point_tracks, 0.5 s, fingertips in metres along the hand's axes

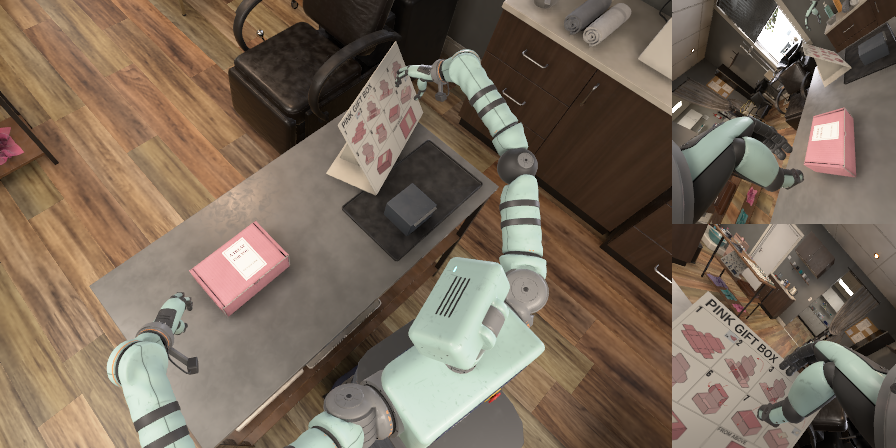R 209 -392 1267, -21 34 92, -77 -63 6, 53, tips 13 7 104, 18 72 105, 4 72 105. L -316 194 910, -4 31 95, -4 95 -31, 24, tips 12 -21 105, 18 -58 105, 4 -58 105. Base. Camera 1252, 4 -46 -89
0: (422.7, 61.0, 1.157)
1: (416.3, 96.7, 1.264)
2: (396.8, 81.5, 1.269)
3 thumb: (0.013, 0.007, 0.104)
4 index: (0.018, 0.072, 0.105)
5 middle: (0.004, 0.072, 0.105)
10: (165.5, 308.7, 0.796)
11: (183.0, 326.3, 0.903)
12: (186.0, 304.9, 0.917)
13 thumb: (0.012, -0.021, 0.105)
14 index: (0.018, -0.058, 0.105)
15 middle: (0.004, -0.058, 0.105)
base: (0.000, 0.000, 0.000)

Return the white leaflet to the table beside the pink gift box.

0: (422.3, 60.7, 1.156)
1: (416.1, 96.4, 1.264)
2: (396.4, 81.0, 1.268)
3 thumb: (0.013, 0.006, 0.105)
10: (164.9, 308.6, 0.796)
11: (182.6, 326.2, 0.903)
12: (185.6, 304.7, 0.917)
base: (0.059, -0.087, 0.157)
